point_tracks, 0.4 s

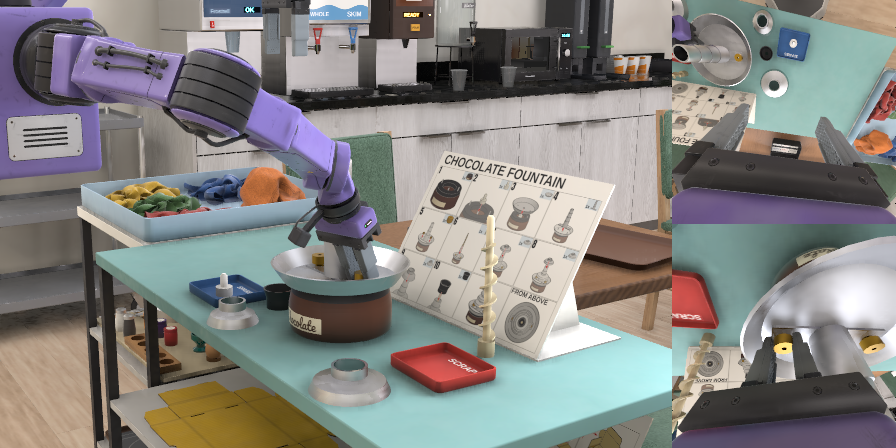R 43 79 1518, 28 81 52, -76 -14 63, 26. L -93 -324 1718, 0 97 23, -53 -19 83, 94. Base. Camera 537, 0 -97 -23
0: (341.0, 211.7, 1.455)
1: (372.1, 274.1, 1.503)
2: (350.2, 269.1, 1.532)
10: (283.8, -19.5, 1.691)
11: (270.2, 46.5, 1.766)
12: (300.1, 48.7, 1.671)
base: (0.000, 0.000, 0.000)

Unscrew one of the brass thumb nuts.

0: (359.8, 212.4, 1.445)
1: (372.5, 271.1, 1.517)
2: (350.6, 270.5, 1.521)
